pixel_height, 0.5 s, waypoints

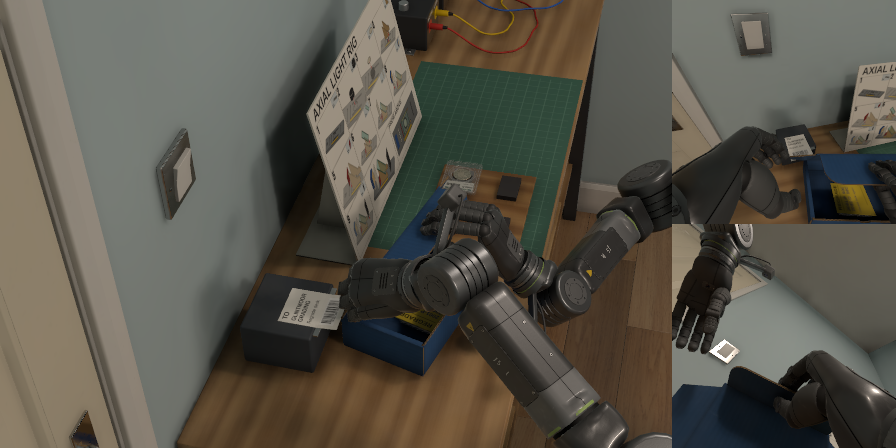R 79 1070 1184, -96 -4 26, 4 -100 -2, 0, tips 15 39 123, 21 53 125, 5 52 125, -13 51 123, -28 52 110. L 13 1046 1045, 11 84 53, 98 0 -20, 44, tips 15 -17 124, 21 -76 125, 4 -76 125, -12 -77 122, -27 -79 110. Base. Camera 1257, -3 66 75, 100 5 0

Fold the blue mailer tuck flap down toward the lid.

R434251182499492499501t502511497i499494498m500495497r501493496l501497499 L399312210500493500499t500500500i500500500m500500500r500500500l500500500 B516504465
